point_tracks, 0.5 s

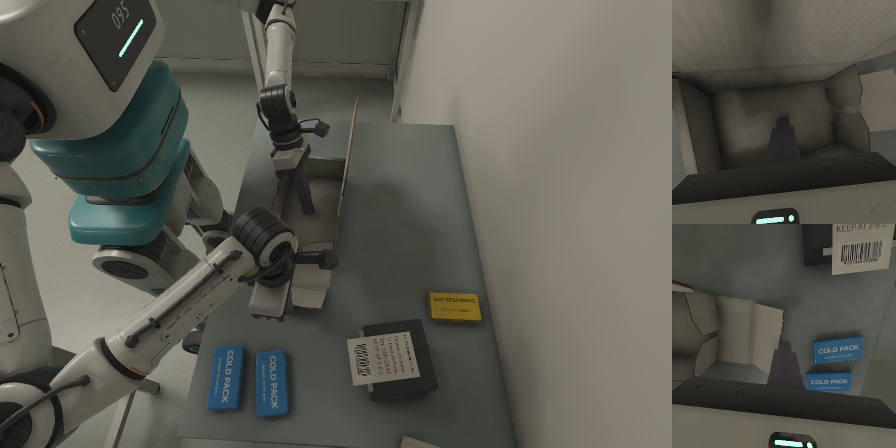R -96 161 660, -1 56 83, -13 82 -55, 0. L -67 -38 840, 20 81 55, -16 59 -79, 0. Base. Camera 703, 0 -54 -84
0: (276.9, 280.5, 0.560)
1: (286.2, 301.8, 0.665)
2: (284.0, 311.8, 0.654)
10: (294.4, 163.1, 0.773)
11: (306.5, 209.8, 0.832)
12: (308.3, 205.3, 0.848)
base: (0.000, 0.000, 0.000)

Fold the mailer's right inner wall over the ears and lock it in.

0: (285.7, 244.6, 0.591)
1: (293.5, 269.1, 0.697)
2: (291.6, 278.3, 0.686)
10: (294.9, 166.2, 0.782)
11: (306.8, 212.0, 0.841)
12: (308.6, 207.5, 0.857)
